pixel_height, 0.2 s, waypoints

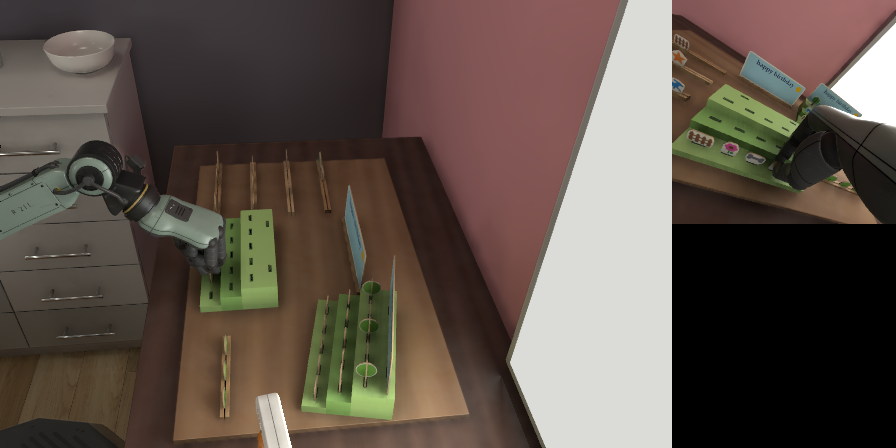R -202 740 791, 13 99 2, 99 -13 -10, 0, tips 20 43 149, 23 63 151, 8 54 75, -14 52 67. Base. Camera 797, 2 63 78, 100 -3 0

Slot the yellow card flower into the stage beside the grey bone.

R209264059500499500503t500493500i499507501m500499504r500498504 B500500500
